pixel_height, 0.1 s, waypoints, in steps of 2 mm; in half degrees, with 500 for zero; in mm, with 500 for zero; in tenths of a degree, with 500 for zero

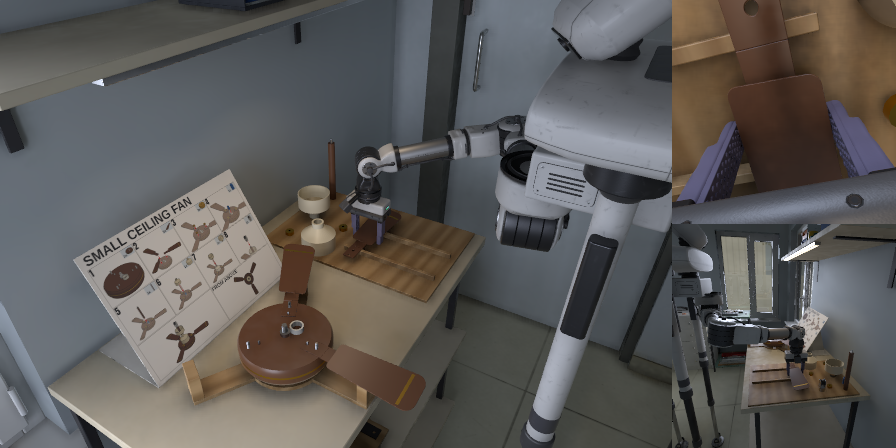R 70 797 1152, 1 100 1, -84 0 54, 64. Base. Camera 1624, -1 55 84, 100 2 0

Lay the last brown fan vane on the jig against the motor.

R365213454499488501490 B500500500
